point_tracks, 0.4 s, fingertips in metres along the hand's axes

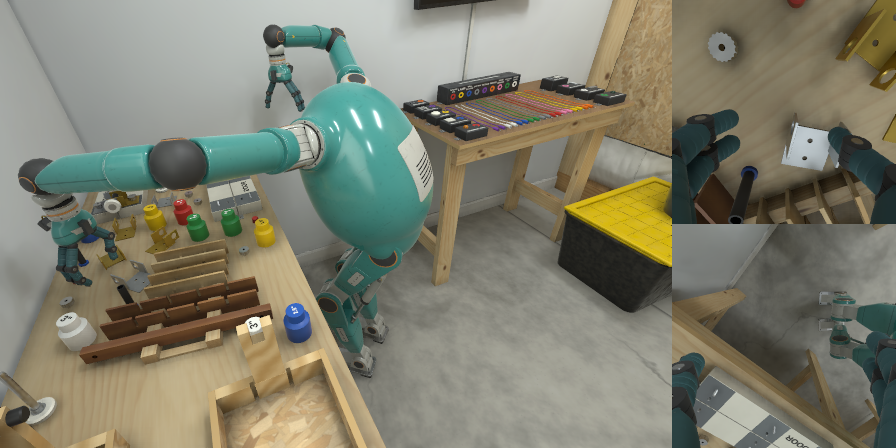R -197 -451 1331, 7 82 57, 91 18 -36, 126, tips 0 -75 146, 12 74 147, -12 74 147. L -556 99 817, 7 82 57, 24 -57 79, 72, tips 0 45 146, 12 -44 147, -12 -44 147. Base. Camera 1443, -7 -82 -57
0: (278.2, 71.0, 1.263)
1: (267.1, 103.5, 1.358)
2: (300.1, 105.7, 1.305)
3 thumb: (0.000, -0.075, 0.146)
4 index: (0.012, 0.074, 0.147)
5 middle: (-0.012, 0.074, 0.147)
10: (71.2, 223.6, 0.748)
11: (111.6, 252.9, 0.853)
12: (80.9, 279.2, 0.781)
13 thumb: (0.000, 0.045, 0.146)
14 index: (0.012, -0.044, 0.147)
15 middle: (-0.012, -0.044, 0.147)
base: (0.000, 0.000, 0.000)

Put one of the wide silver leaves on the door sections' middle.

0: (278.1, 71.0, 1.263)
1: (267.0, 103.5, 1.358)
2: (300.0, 105.7, 1.305)
10: (87.2, 216.1, 0.764)
11: (128.8, 247.1, 0.864)
12: (99.3, 272.1, 0.789)
14 index: (0.012, -0.045, 0.147)
15 middle: (-0.012, -0.045, 0.147)
